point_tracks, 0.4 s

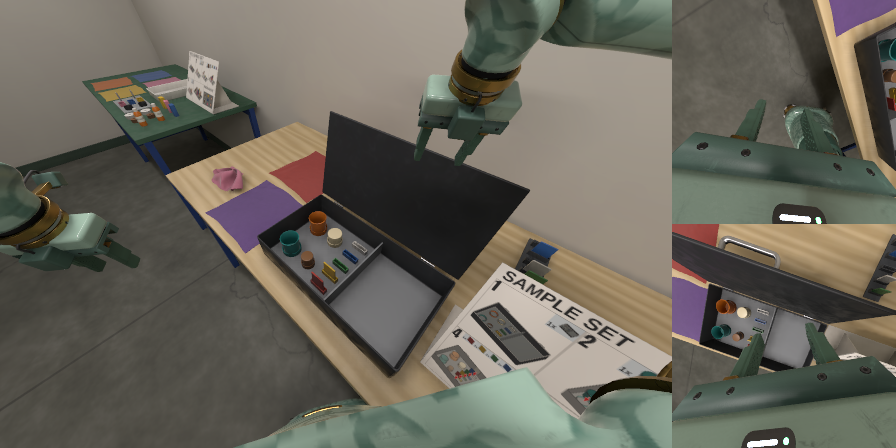R 180 -121 390, 6 41 91, 98 17 -14, 59. L -406 71 410, -2 53 85, 99 -10 8, 50. Base. Head -12 48. Camera 613, 0 -67 -74
0: (473.1, 87.0, 0.281)
1: (415.2, 150.8, 0.395)
2: (462.1, 156.4, 0.385)
10: (42.0, 227.9, 0.309)
11: (133.5, 259.5, 0.413)
12: (92.7, 263.8, 0.408)
base: (0.000, 0.000, 0.000)
head: (-0.208, 0.838)

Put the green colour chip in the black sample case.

0: (553.8, 65.3, 0.267)
1: (470.4, 137.9, 0.382)
2: (521.0, 143.2, 0.370)
10: (42.1, 227.8, 0.309)
11: (133.4, 259.5, 0.413)
12: (92.6, 263.7, 0.408)
